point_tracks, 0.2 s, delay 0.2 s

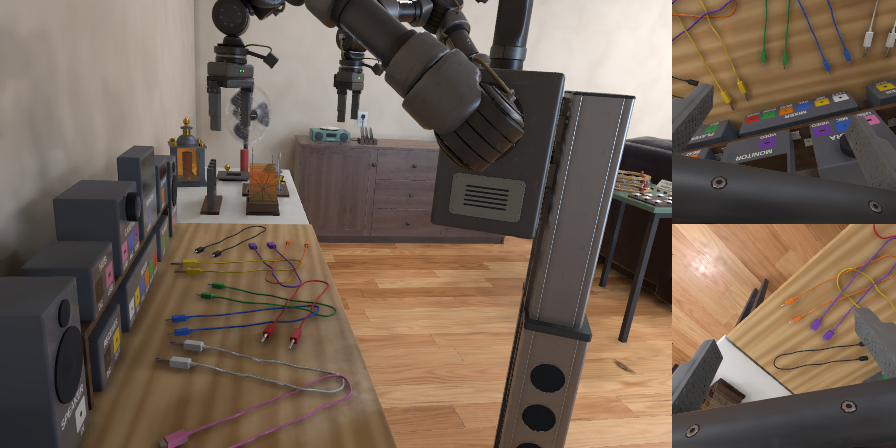R 34 -304 1414, -6 95 29, -33 26 -91, 110. L -222 -215 1060, -6 95 29, -33 25 -91, 110. Base. Camera 534, 6 -95 -29
0: (350.2, 71.3, 1.379)
1: (353.8, 114.2, 1.473)
2: (339.7, 116.9, 1.354)
10: (230.4, 62.4, 1.025)
11: (213.4, 123.9, 1.001)
12: (245.3, 119.6, 1.119)
base: (0.000, 0.000, 0.000)

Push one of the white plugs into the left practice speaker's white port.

0: (349.3, 71.2, 1.378)
1: (353.0, 114.1, 1.472)
2: (338.8, 116.9, 1.354)
10: (229.3, 62.6, 1.023)
11: (212.3, 124.3, 0.999)
12: (244.4, 119.8, 1.118)
base: (0.005, 0.000, 0.123)
